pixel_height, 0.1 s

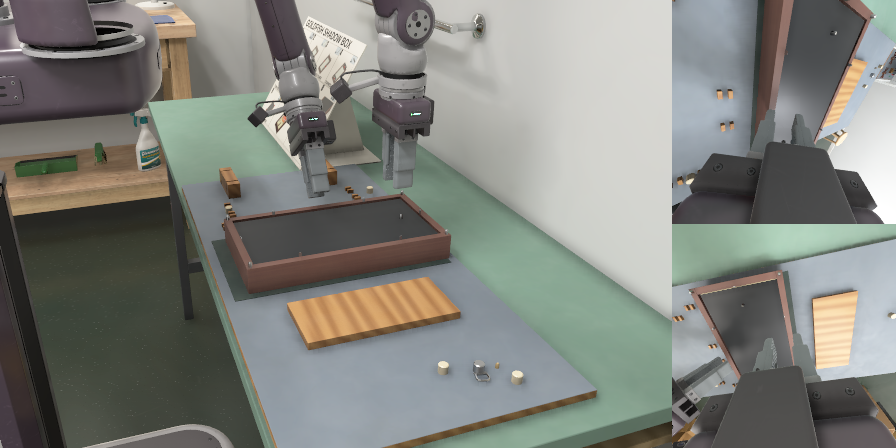R 93 360 910, 0 100 0, 34 0 -94, 26. L -30 435 1038, 19 82 -54, 27 -58 -77, 26. Base. Camera 524, 0 44 90, 100 0 0

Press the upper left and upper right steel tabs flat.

R399192133500501500474 L324187089510500504474 B500500500
